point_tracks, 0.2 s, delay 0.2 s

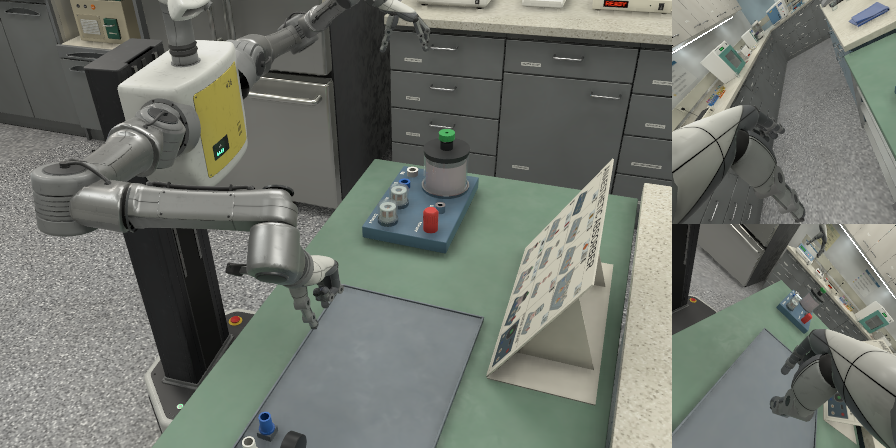R -31 155 1192, 17 83 53, 39 -55 74, 23, tips 14 24 134, 17 78 135, 7 47 80, -11 44 72. L 197 -512 1937, 6 83 56, -100 8 -1, 104, tips 9 10 133, 25 -112 135, 7 -113 135, -11 -113 131. Base. Camera 954, -7 -82 -56
0: (304.4, 255.6, 1.129)
1: (312.6, 317.8, 1.176)
2: (322.4, 302.3, 1.208)
3: (0.014, 0.024, 0.134)
4: (0.017, 0.078, 0.135)
5: (0.007, 0.047, 0.080)
6: (-0.011, 0.044, 0.072)
10: (402.8, 4.6, 1.870)
11: (381.7, 48.0, 1.937)
12: (424.2, 44.8, 1.938)
13: (0.009, 0.010, 0.133)
14: (0.025, -0.112, 0.135)
15: (0.007, -0.113, 0.135)
16: (-0.011, -0.113, 0.131)
base: (0.000, 0.000, 0.000)

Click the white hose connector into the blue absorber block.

0: (267.8, 292.8, 1.059)
1: (279.9, 357.2, 1.105)
2: (289.3, 339.5, 1.138)
3: (0.014, 0.023, 0.134)
5: (0.007, 0.047, 0.081)
6: (-0.011, 0.043, 0.072)
10: (403.0, 4.7, 1.870)
11: (381.8, 48.0, 1.936)
12: (424.3, 44.8, 1.937)
